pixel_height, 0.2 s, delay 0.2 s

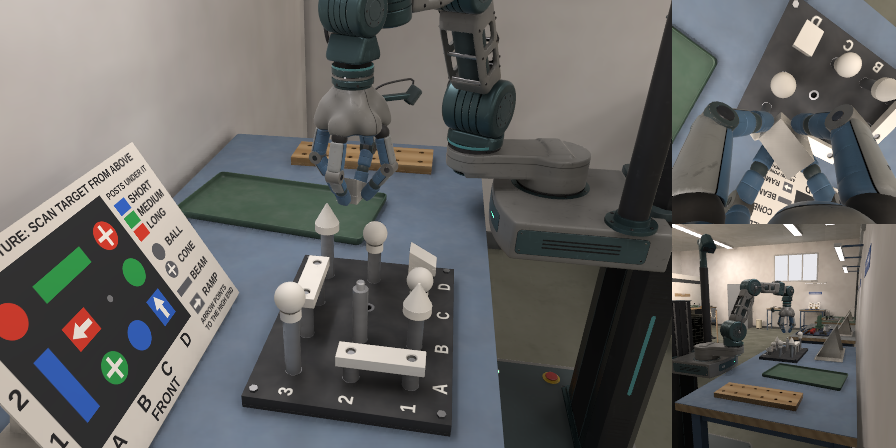R 25 369 810, 1 100 1, -42 1 -91, 38, tips 0 -28 156, 24 0 157, 0 29 157, -24 0 157. Base. Camera 571, 0 47 88, 100 0 0

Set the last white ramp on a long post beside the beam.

R359226192499472501485t500510496i484500492m500483492r517500492 B500500500
